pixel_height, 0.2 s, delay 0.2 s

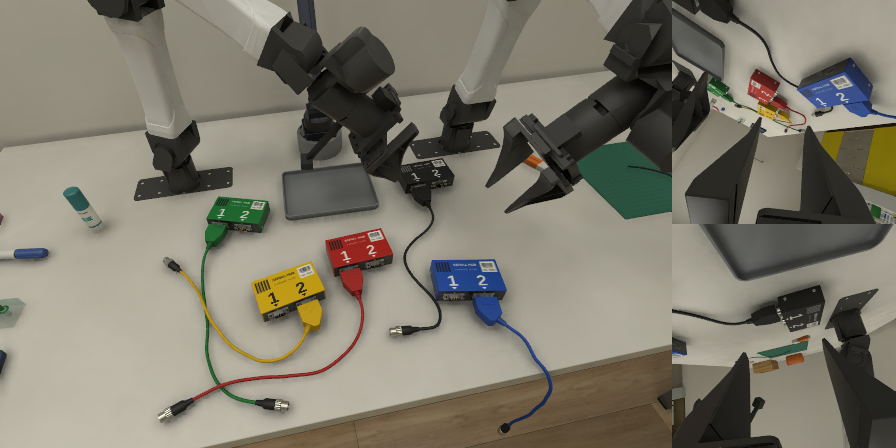R 78 408 529, 71 68 19, -20 -7 98, 75. L 230 368 394, -71 70 -10, 40 28 -87, 45. Camera 499, -2 73 68, 100 3 0

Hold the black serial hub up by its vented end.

R385161069492496501500 L491162162517473504500
